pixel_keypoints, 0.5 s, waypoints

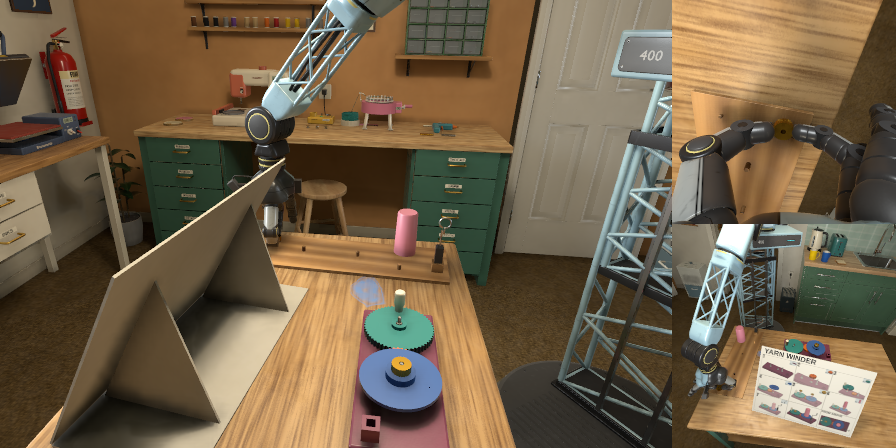R -146 36 1028, -1 91 41, 1 -41 91, 21, tips 0 -24 157, 30 114 166, 0 20 159, -30 114 166. Camera 463, 2 -91 -40

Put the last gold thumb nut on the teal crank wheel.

R445440469447516477447509464t500505499i500485510m500493498r500486508
